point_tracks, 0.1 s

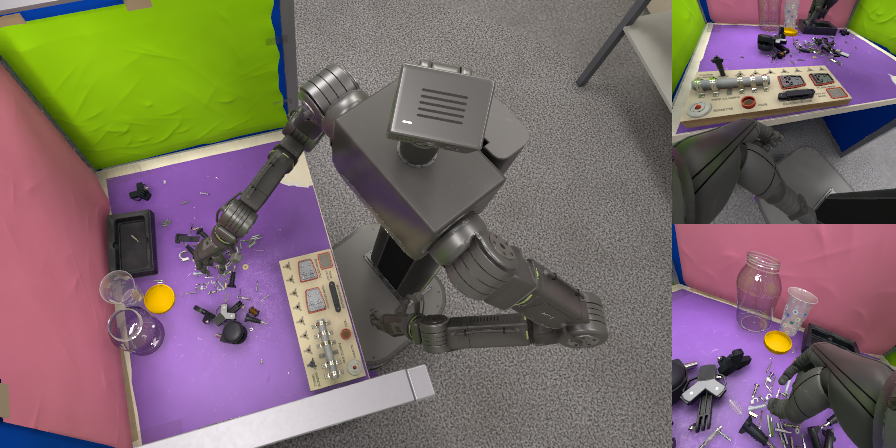R -304 117 1340, 7 65 76, -100 7 3, 11, tips 13 23 104, 13 56 105, 5 37 63, -8 34 55, -18 33 50. L 139 206 1368, 5 -37 93, 89 -40 -21, 81, tips 13 10 103, 18 -89 104, 3 -90 105, -11 -90 102, -24 -88 86. Base. Camera 1385, 4 -36 -93
0: (200.5, 240.1, 1.249)
1: (219.1, 269.7, 1.340)
2: (206.9, 270.4, 1.341)
3: (0.013, 0.023, 0.104)
4: (0.013, 0.056, 0.105)
5: (0.005, 0.037, 0.063)
6: (-0.008, 0.034, 0.055)
7: (-0.018, 0.033, 0.050)
10: (391.7, 330.1, 1.257)
11: (407.8, 296.4, 1.357)
12: (371.7, 311.0, 1.379)
13: (0.013, 0.010, 0.103)
14: (0.018, -0.089, 0.104)
15: (0.003, -0.090, 0.105)
16: (-0.011, -0.090, 0.102)
17: (-0.024, -0.088, 0.086)
base: (0.000, 0.000, 0.000)

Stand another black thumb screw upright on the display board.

0: (219.9, 230.9, 1.286)
1: (230.0, 264.0, 1.371)
2: (218.0, 263.0, 1.371)
3: (0.013, 0.023, 0.105)
7: (-0.017, 0.033, 0.049)
10: (391.8, 329.9, 1.257)
11: (407.8, 296.3, 1.358)
12: (371.8, 310.9, 1.379)
